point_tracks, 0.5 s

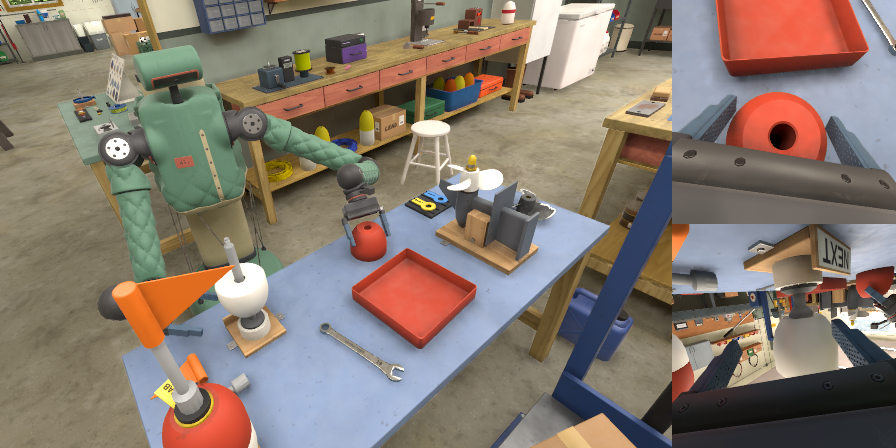R -320 219 892, 99 14 6, 2 -50 87, 110. L 109 43 1152, 31 94 -14, -93 27 -24, 110. Base. Camera 776, -9 -81 -57
0: (154.9, 305.9, 0.885)
1: (195.5, 332.2, 0.836)
2: (212.8, 294.3, 0.949)
10: (357.5, 201.4, 1.169)
11: (350.5, 242.4, 1.137)
12: (387.8, 231.1, 1.167)
base: (0.000, 0.000, 0.000)

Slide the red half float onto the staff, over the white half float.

0: (154.9, 306.1, 0.885)
1: (195.5, 332.3, 0.836)
2: (212.9, 294.4, 0.949)
10: (357.9, 203.2, 1.171)
11: (351.9, 244.0, 1.139)
12: (387.5, 233.0, 1.168)
